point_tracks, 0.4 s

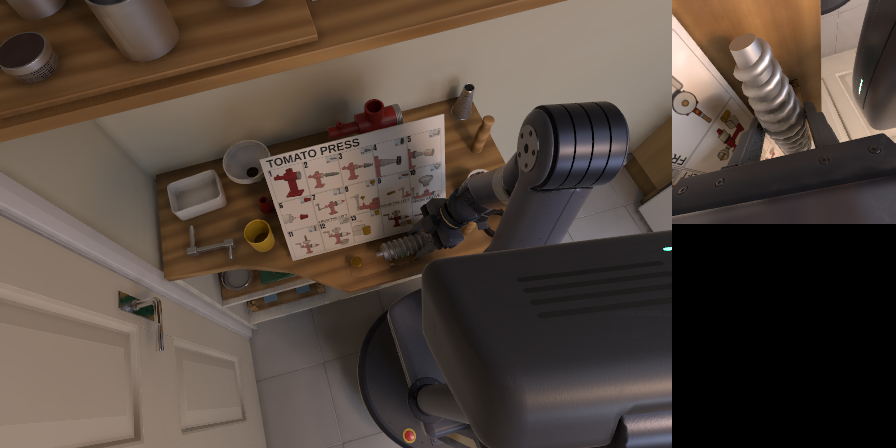R 203 46 971, -41 49 77, 27 87 -41, 48. Base. Camera 974, -7 -40 -91
0: (447.5, 217.2, 0.879)
1: (412.0, 229.4, 0.985)
2: (421.8, 253.8, 0.957)
base: (0.000, 0.000, 0.000)

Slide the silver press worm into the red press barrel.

0: (472.0, 180.7, 0.854)
1: (431.7, 202.6, 0.951)
2: (445.2, 222.0, 0.930)
